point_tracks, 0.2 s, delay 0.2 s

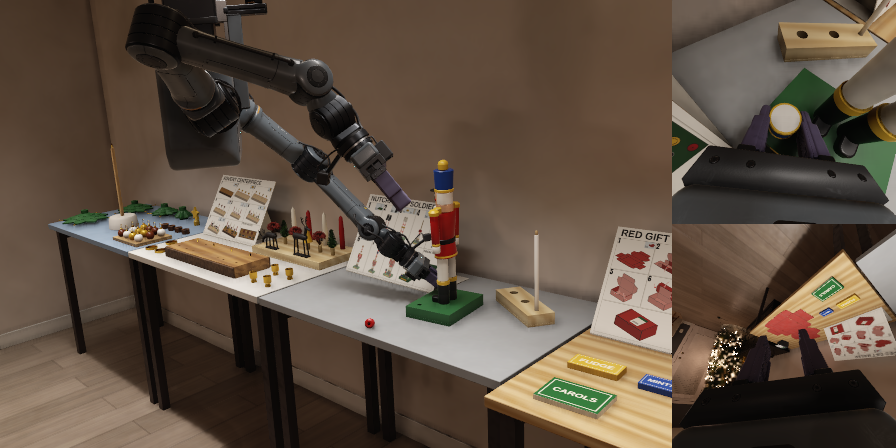R 123 -42 1256, 63 77 -7, 8 2 100, 41. L 336 189 2078, 80 60 0, -18 24 -95, 39. Base. Camera 1532, -7 -97 -23
0: (360.1, 152.2, 1.264)
1: (400.5, 200.1, 1.225)
2: (400.0, 201.9, 1.286)
10: (412.0, 260.3, 2.078)
11: (442.3, 286.6, 2.050)
12: (442.8, 280.4, 2.106)
base: (0.000, 0.000, 0.000)

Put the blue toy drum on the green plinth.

0: (360.1, 152.2, 1.264)
1: (400.5, 200.1, 1.226)
2: (400.0, 201.9, 1.286)
10: (412.0, 261.0, 2.078)
11: (442.3, 288.1, 2.043)
12: (442.9, 280.3, 2.113)
